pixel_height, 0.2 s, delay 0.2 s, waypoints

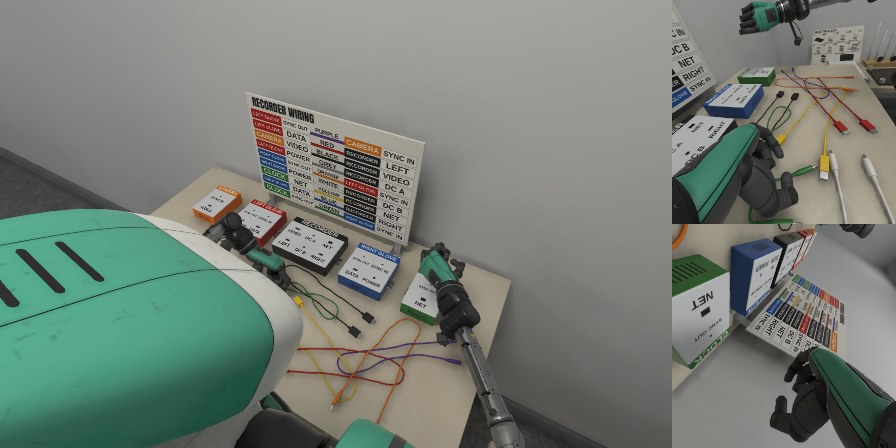R 270 729 624, 60 17 78, -79 -1 61, 11, tips 18 29 106, 18 66 108, 6 44 74, -10 40 66, -21 39 60. L -185 881 620, 1 88 -48, -100 1 -1, 11, tips 18 -28 106, 17 -66 108, 6 -44 74, -10 -40 66, -21 -39 60. Base. Camera 917, -1 70 71, 100 1 0

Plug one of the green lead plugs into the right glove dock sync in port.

R447254187500500500499t500499500i500500500m500500500r500500500l499499500 L271304011500500500501t500500500i500500500m500500500r500500499l500500500 B500500500
